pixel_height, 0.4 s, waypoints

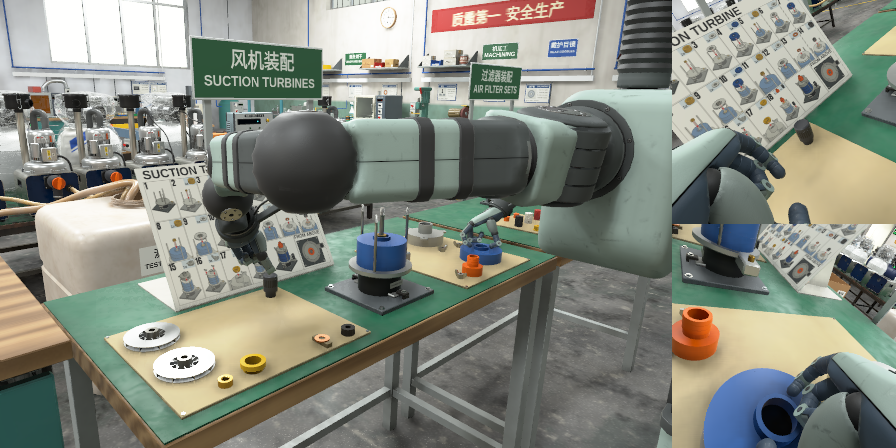R 384 389 1228, -5 91 -42, -99 0 11, 28, tips 13 12 90, 13 67 91, 5 37 62, -8 34 55. L -115 293 796, 38 90 20, 47 0 -89, 16, tips 14 -19 91, 14 -59 92, 5 -37 62, -8 -34 55. Base. Camera 416, 0 26 97, 100 -1 0

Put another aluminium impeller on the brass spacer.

R480248027500500500501t500500500i500500500m500500500r500500500 L188329059499482501501t500501500i500500500m500500499r500500500 B500500500
